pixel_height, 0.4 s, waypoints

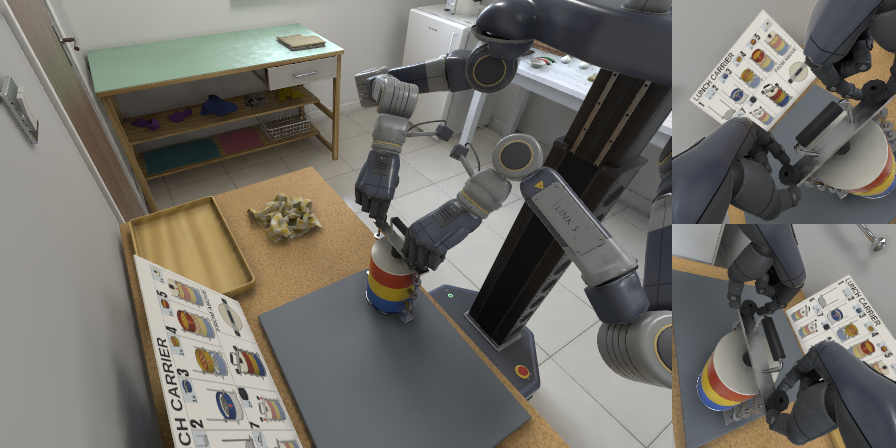R 104 498 546, 0 100 1, -30 1 -96, 11, tips 15 26 124, 16 60 126, 6 44 67, -10 42 59, -22 41 54. L 172 496 424, 2 100 -5, 95 0 30, 16, tips 14 -25 125, 17 -67 125, 7 -45 69, -10 -42 62, -21 -40 56. Base. Camera 707, 1 69 72, 100 -2 0

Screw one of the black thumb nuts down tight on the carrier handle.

R380216209500500500489t501506499i501493498m500500500r500500500l500500500 L422261210500500500484t499482495i501518495m500500499r500500500l500500500
